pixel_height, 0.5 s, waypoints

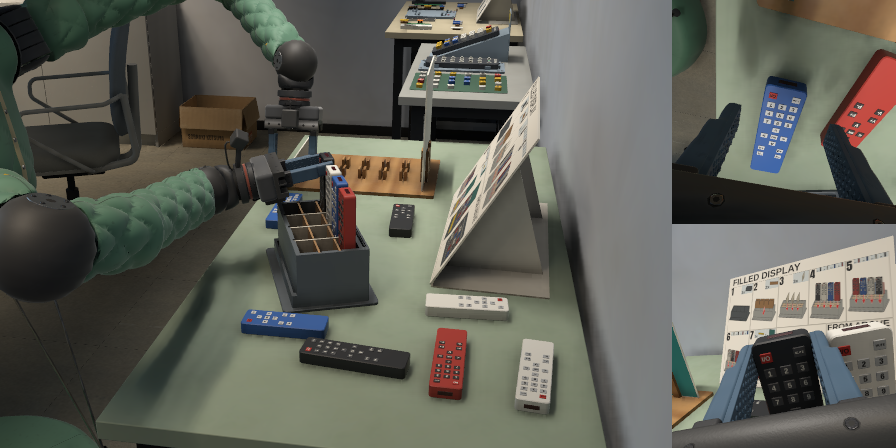R -21 446 1306, 97 -17 20, 20 -2 -98, 42. L -91 538 1566, -4 97 -25, 98 0 -17, 68. Base. Camera 617, 0 39 92, 100 0 0

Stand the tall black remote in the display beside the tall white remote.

R324166166500500500515 L291164079 B500499500
